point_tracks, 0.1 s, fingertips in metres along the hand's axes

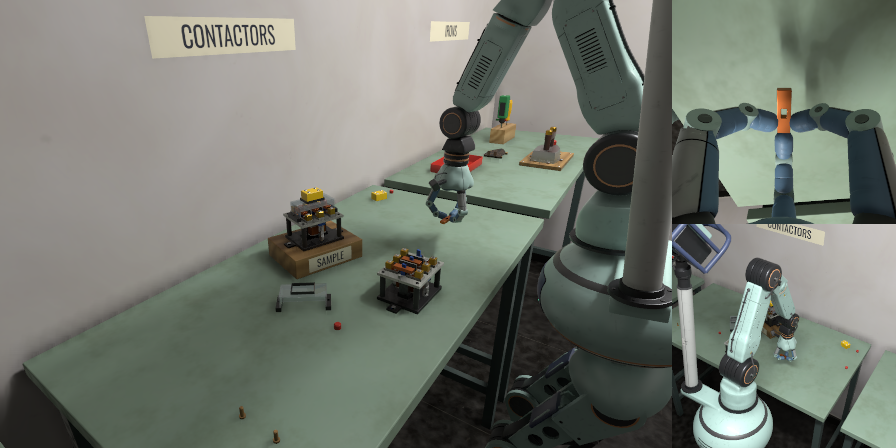R 295 -12 1097, 1 92 39, -26 -38 89, 12, tips 0 -15 132, 12 8 132, -10 6 131. Base. Camera 512, -3 -91 -41
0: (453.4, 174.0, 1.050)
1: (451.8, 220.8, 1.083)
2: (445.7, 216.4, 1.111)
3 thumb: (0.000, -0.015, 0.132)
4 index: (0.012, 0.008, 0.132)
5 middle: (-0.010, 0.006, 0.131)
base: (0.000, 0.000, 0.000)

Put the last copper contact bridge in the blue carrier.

0: (441.8, 174.1, 1.017)
1: (440.5, 221.7, 1.054)
2: (434.5, 219.3, 1.070)
3 thumb: (0.000, -0.013, 0.130)
4 index: (0.009, 0.003, 0.130)
5 middle: (-0.010, 0.005, 0.130)
